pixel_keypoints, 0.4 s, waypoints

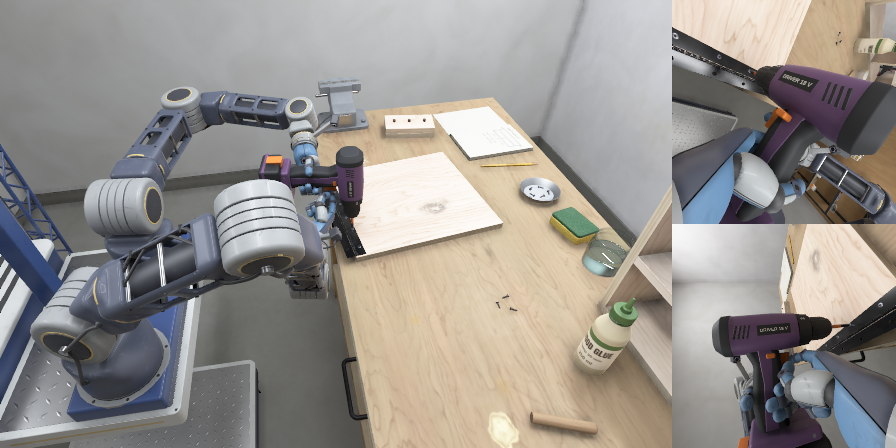R -51 -75 934, -33 -93 13, 50 -6 87, 0, tips 27 66 80, 20 99 97, 5 34 54, -9 32 49. L -54 -95 927, -1 42 -91, -19 -89 -41, 22, tips 12 -22 102, 17 -64 104, 3 -50 104, -10 -54 100. Camera 759, -4 -73 -68

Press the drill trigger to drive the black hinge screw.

R495524501474449501480448500t500499501i508490504m500500500r500500500 L478413504473428508476446501t502477493i501512499m501507497r500504499
